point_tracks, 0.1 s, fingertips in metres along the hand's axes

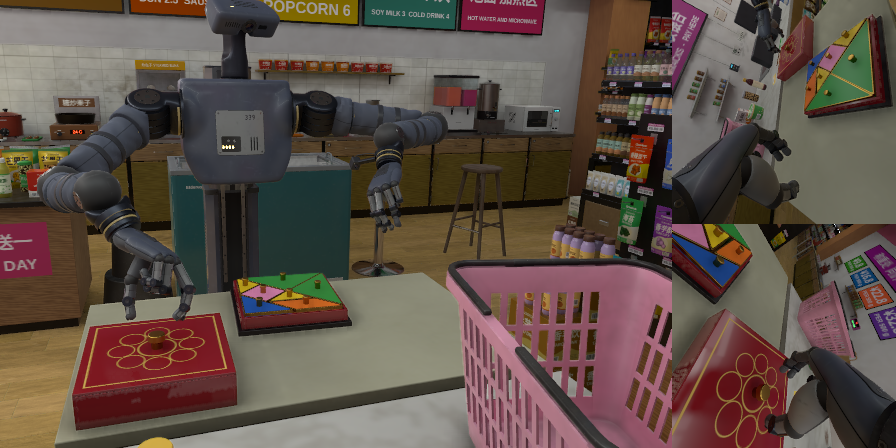R -290 141 878, 0 98 -19, 100 -1 -5, 63, tips 15 8 124, 24 86 126, 6 86 125, -10 40 67, -21 39 59. L 126 -1 1232, 33 94 -2, 52 -17 84, 36, tips 15 -21 125, 24 -72 125, 6 -72 125, -10 -40 66, -21 -39 59. Base. Camera 482, 2 -97 -25
0: (159.3, 237.0, 0.902)
1: (129.1, 310.8, 0.880)
2: (179.9, 310.9, 0.877)
3 thumb: (0.015, 0.008, 0.124)
4 index: (0.024, 0.086, 0.126)
5 middle: (0.006, 0.086, 0.125)
6 ring: (-0.010, 0.040, 0.067)
7 little: (-0.021, 0.039, 0.059)
10: (372.9, 172.3, 1.234)
11: (396.1, 220.4, 1.255)
12: (385.3, 224.6, 1.209)
13 thumb: (0.015, -0.021, 0.125)
14 index: (0.024, -0.072, 0.125)
15 middle: (0.006, -0.072, 0.125)
16 ring: (-0.010, -0.040, 0.066)
17 little: (-0.021, -0.039, 0.059)
base: (0.000, 0.000, 0.000)

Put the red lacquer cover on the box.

0: (159.5, 238.9, 0.902)
1: (131.1, 312.6, 0.881)
2: (178.2, 312.7, 0.877)
3 thumb: (0.015, 0.013, 0.124)
4 index: (0.024, 0.082, 0.126)
5 middle: (0.006, 0.081, 0.125)
10: (372.9, 172.3, 1.234)
11: (396.1, 220.4, 1.255)
12: (385.2, 224.6, 1.208)
